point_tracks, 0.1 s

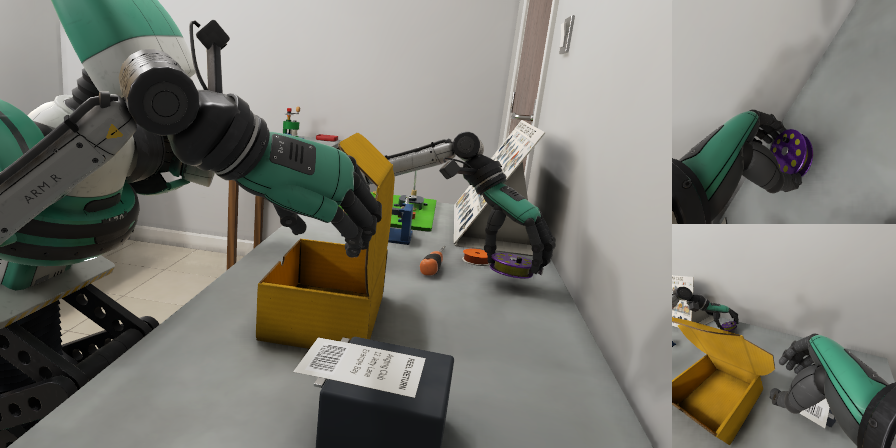R -12 -1 572, 9 58 81, 100 -3 -9, 39, tips 15 20 124, 21 75 125, 4 74 125, -13 75 122, -27 77 109. L 318 66 997, 2 97 25, -76 -15 64, 66, tips 15 -8 124, 21 -89 126, 4 -88 125, -13 -88 122, -27 -85 109. Base. Camera 344, 8 -96 -26
0: (309.1, 139.7, 0.475)
1: (295.1, 222.7, 0.575)
2: (352.4, 221.0, 0.569)
3: (0.015, 0.020, 0.124)
4: (0.021, 0.075, 0.125)
5: (0.004, 0.074, 0.125)
6: (-0.013, 0.075, 0.122)
7: (-0.027, 0.077, 0.109)
10: (516.3, 193.9, 0.967)
11: (490.0, 255.2, 1.024)
12: (535.8, 264.2, 0.970)
13: (0.015, -0.008, 0.124)
14: (0.021, -0.089, 0.126)
15: (0.004, -0.088, 0.125)
16: (-0.013, -0.088, 0.122)
17: (-0.027, -0.085, 0.109)
base: (0.000, 0.000, 0.000)

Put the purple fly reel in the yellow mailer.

0: (309.0, 140.0, 0.475)
1: (294.9, 222.9, 0.574)
2: (352.4, 221.2, 0.569)
4: (0.021, 0.074, 0.125)
7: (-0.027, 0.076, 0.109)
10: (514.7, 172.0, 0.954)
11: (491.8, 236.0, 1.006)
12: (530.3, 242.7, 0.961)
13: (0.015, -0.024, 0.123)
14: (0.021, -0.079, 0.126)
15: (0.004, -0.080, 0.124)
16: (-0.013, -0.086, 0.122)
